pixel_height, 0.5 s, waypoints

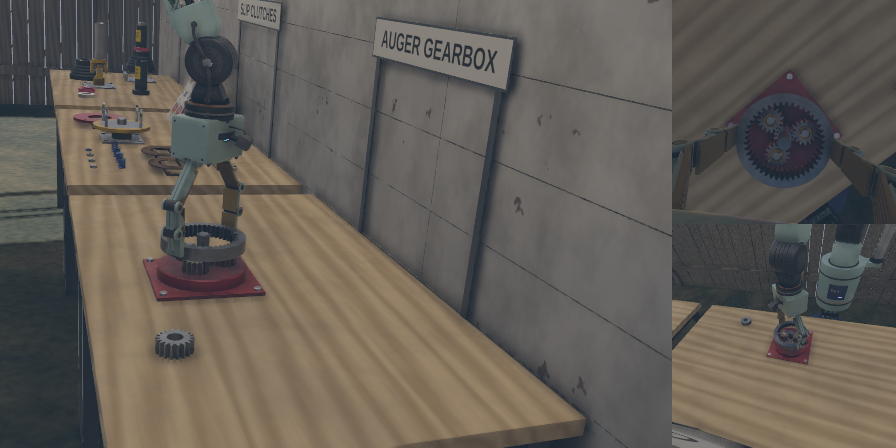R -209 468 1356, 0 100 1, -44 0 -90, 158. Camera 546, 3 29 96, 100 -10 0

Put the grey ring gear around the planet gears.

R202243070500500500490
